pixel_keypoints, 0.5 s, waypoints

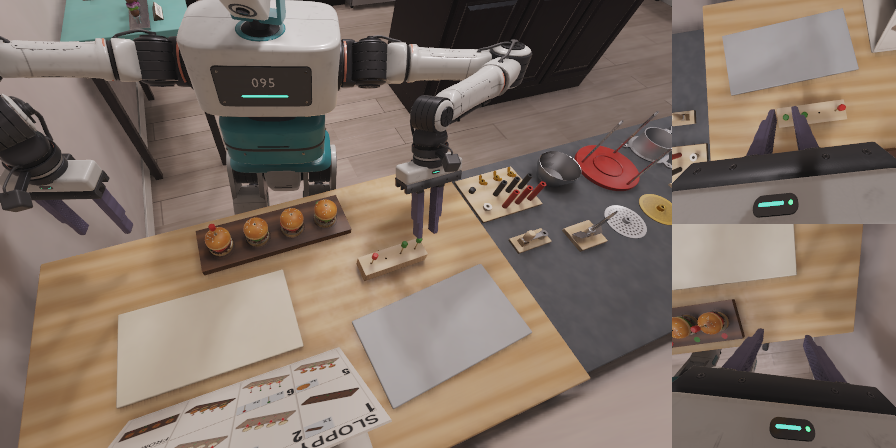R -463 5 645, -5 54 84, -100 3 -8, 74. L 204 12 737, 11 83 54, -93 28 -24, 29. Base. Camera 736, 5 -54 -84

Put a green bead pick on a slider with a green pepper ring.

R230446500 L582456554573526549590517548 B500500500
